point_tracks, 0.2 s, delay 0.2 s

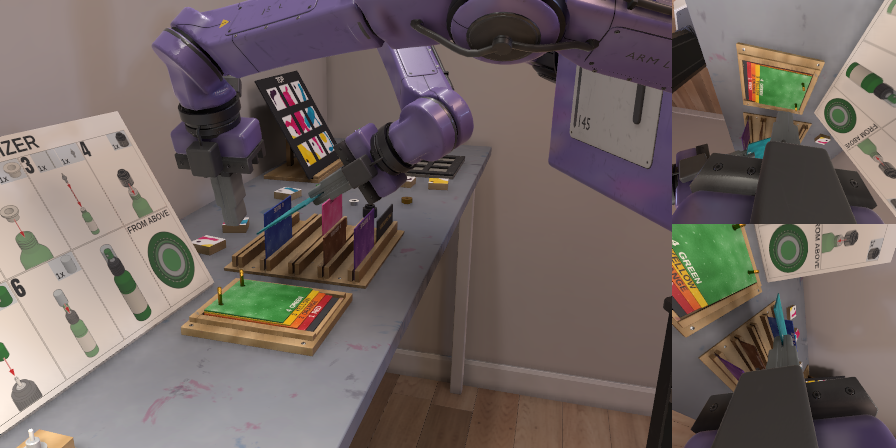R -21 -45 945, -71 39 58, -54 -84 -9, 1. L -128 -15 815, 10 82 57, -95 -9 30, 0. Base. Camera 1273, -1 -95 -32
0: (382.6, 154.9, 0.875)
1: (324.4, 198.4, 0.946)
2: (316.5, 186.1, 0.944)
10: (213.3, 125.3, 0.747)
11: (226.3, 210.5, 0.818)
12: (240.6, 211.9, 0.812)
base: (0.000, 0.000, 0.000)

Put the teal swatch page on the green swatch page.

0: (371.8, 216.9, 0.837)
1: (294.4, 243.2, 0.887)
2: (289.5, 229.7, 0.883)
10: (213.2, 125.5, 0.747)
11: (226.3, 210.7, 0.818)
12: (240.6, 212.0, 0.812)
